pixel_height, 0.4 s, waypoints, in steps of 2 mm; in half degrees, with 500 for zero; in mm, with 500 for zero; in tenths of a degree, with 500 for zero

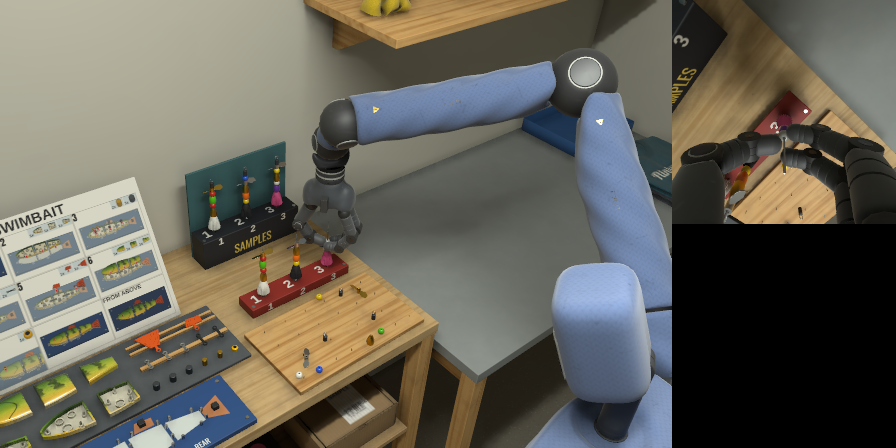R 28 968 1246, 0 100 0, 97 0 -23, 1, tips 0 -14 158, 15 12 160, -15 7 158. Base. Camera 1937, 3 59 81, 100 -5 0

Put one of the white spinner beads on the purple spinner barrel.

R326245484500500500514t500492501i500507500m500510501 B500500500
